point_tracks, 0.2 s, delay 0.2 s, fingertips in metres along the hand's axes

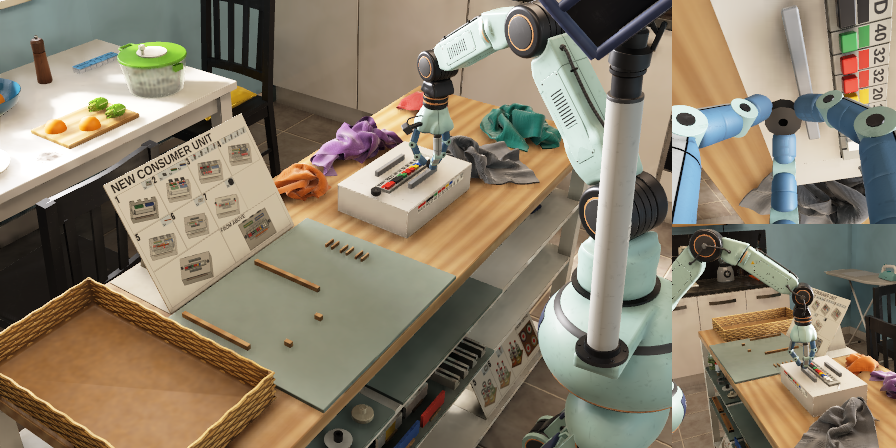R 234 -155 1970, 0 85 53, -15 -53 84, 20, tips 0 -18 146, 15 8 146, -16 9 146. Base. Camera 1074, 0 -84 -54
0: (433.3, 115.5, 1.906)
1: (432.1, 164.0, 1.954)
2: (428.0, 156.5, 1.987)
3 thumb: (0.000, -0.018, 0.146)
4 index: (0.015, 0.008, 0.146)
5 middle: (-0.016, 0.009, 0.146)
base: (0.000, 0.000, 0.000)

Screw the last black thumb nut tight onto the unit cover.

0: (437.0, 98.7, 1.997)
1: (436.7, 143.6, 2.053)
2: (431.0, 139.9, 2.071)
3 thumb: (0.000, -0.011, 0.143)
4 index: (0.005, 0.005, 0.142)
5 middle: (-0.005, 0.004, 0.141)
